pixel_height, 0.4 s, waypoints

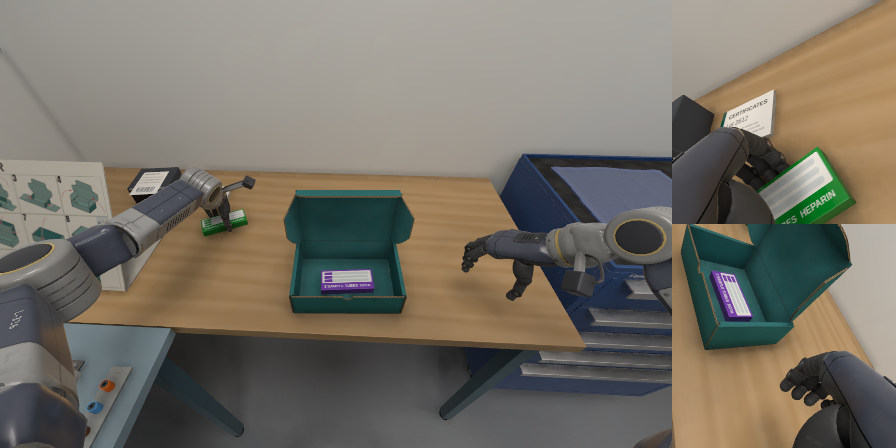R 297 456 310, -1 100 0, -67 -1 74, 73, tips 15 3 125, 21 91 125, 4 91 126, -12 91 122, -27 89 109. L -323 572 599, 0 100 0, 39 0 -92, 51, tips 16 -12 125, 21 -78 125, 4 -77 125, -13 -77 122, -27 -74 109. Base. Camera 586, 0 70 71, 100 0 0

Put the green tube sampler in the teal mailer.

R488278130500500500501t501499500i500501500m500500500r500500500l499503498 L223209068499502500485t499486499i500506499m501505499r500502500l500501500 B500500500
